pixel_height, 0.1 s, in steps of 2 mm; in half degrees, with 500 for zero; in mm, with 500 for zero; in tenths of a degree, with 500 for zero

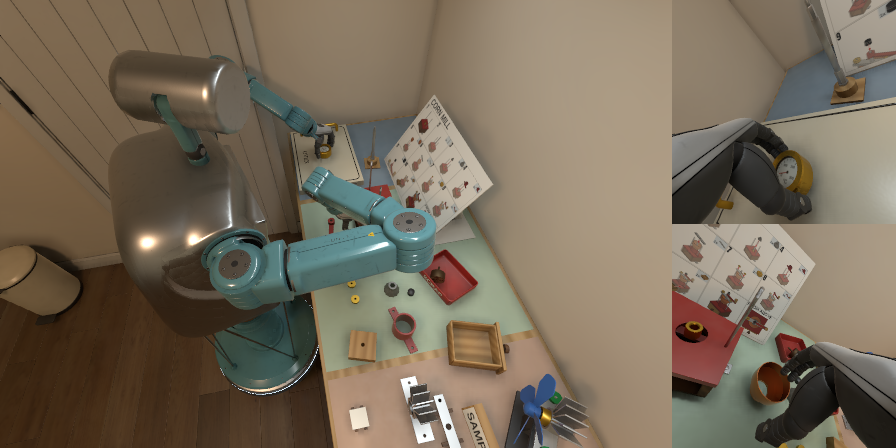R 46 757 515, 0 100 0, 98 0 -21, 72, tips 15 3 124, 21 90 125, 4 90 126. L -74 834 963, 0 100 0, -56 0 -83, 65, tips 16 -6 125, 21 -87 126, 4 -86 126. Base. Camera 1666, -3 81 59, 100 4 0

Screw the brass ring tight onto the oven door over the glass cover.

R360232454500500500499t500500500i500500500m500500500 L324149416500444501499t500500500i500500500m500500500 B500500500
